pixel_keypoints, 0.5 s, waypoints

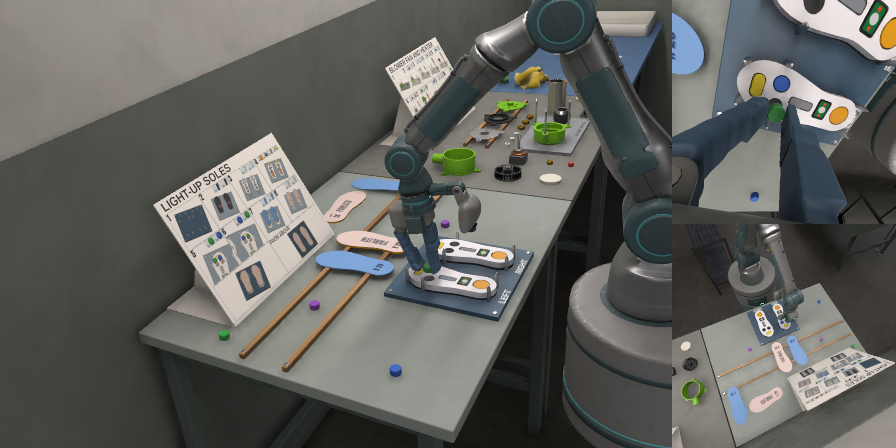R 203 88 1374, 26 89 39, 88 -5 -48, 20. Base. Camera 1594, -10 -88 -46

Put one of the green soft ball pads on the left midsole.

R581492506588567503602566504 B500500500
